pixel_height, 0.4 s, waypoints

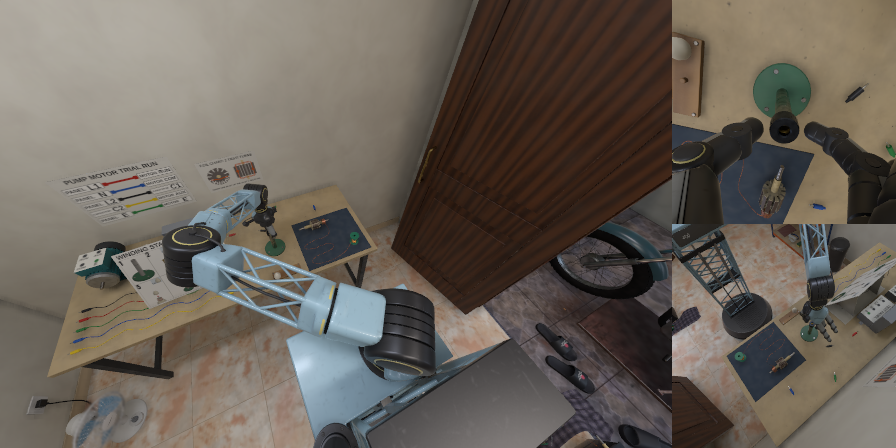R -347 940 702, -2 100 2, -59 -3 81, 44, tips 0 -35 176, 30 125 157, 0 33 178, -30 125 157. Base. Camera 1092, 0 78 62, 100 0 0

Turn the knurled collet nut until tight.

R268230153500423500499t500499500i500500500m500500500r500500500 B500500500
